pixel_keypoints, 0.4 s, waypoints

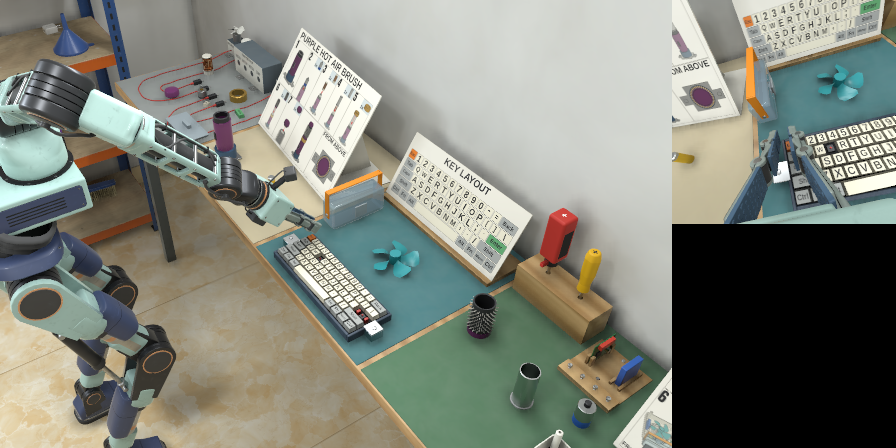R -60 -3 1517, 55 30 78, 57 55 -61, 16. Base. Camera 1838, 0 -76 -65

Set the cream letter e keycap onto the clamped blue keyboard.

R428393489446413498463427496 B500500500
